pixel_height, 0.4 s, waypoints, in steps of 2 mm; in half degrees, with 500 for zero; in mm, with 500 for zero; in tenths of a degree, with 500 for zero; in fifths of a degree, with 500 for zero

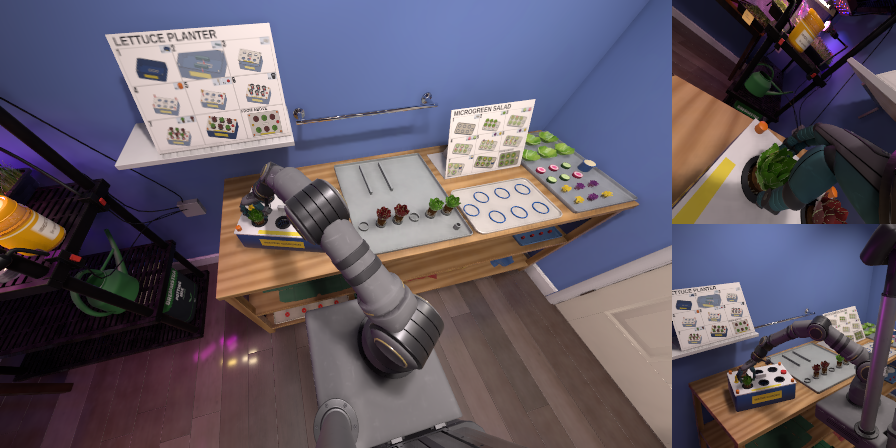R -278 623 481, 0 100 1, -98 0 18, 51, tips 12 7 105, 20 70 105, 5 70 105. Base. Head -13 55. Camera 1516, 0 82 58, 100 0 0

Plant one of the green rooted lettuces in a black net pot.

R256214444500500500507t500497500i500504500m500503500 B500500500
